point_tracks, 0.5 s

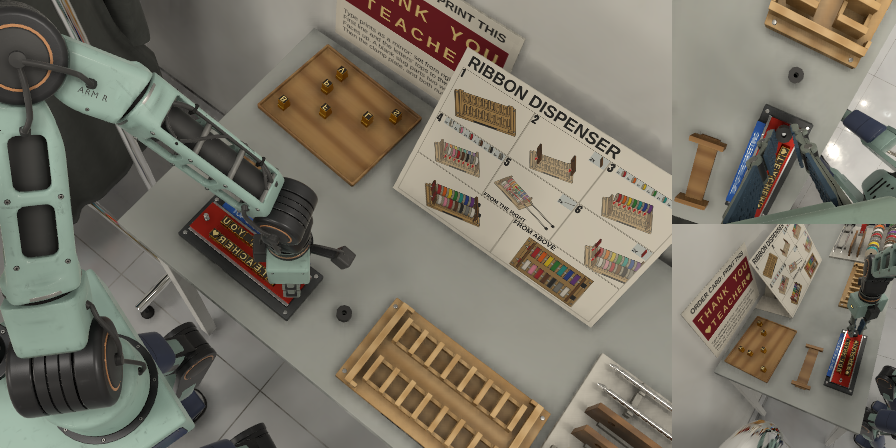R -72 91 1118, -3 38 92, 1 92 -38, 25. Camera 1129, 3 -39 -92
0: (288.9, 253.5, 1.007)
1: (291.6, 265.4, 1.126)
2: (291.0, 291.5, 1.109)

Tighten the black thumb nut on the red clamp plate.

0: (289.5, 254.0, 1.007)
1: (293.4, 262.2, 1.129)
2: (290.7, 297.0, 1.105)
